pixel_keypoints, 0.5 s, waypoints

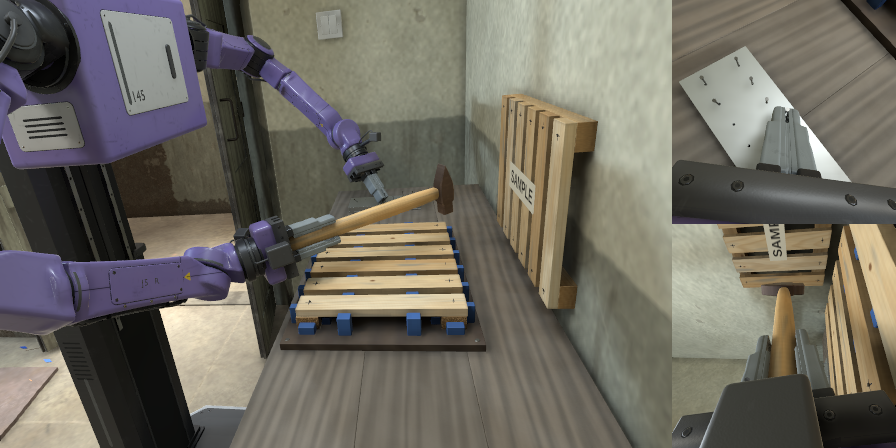R -12 11 712, 91 -32 28, 25 93 28, 25. L 121 -74 1138, 48 84 -25, -79 29 -53, 1. Base. Camera 1193, -10 -93 -36

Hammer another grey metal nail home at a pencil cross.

R425545502491498504494514495 L532381416549443411559439415
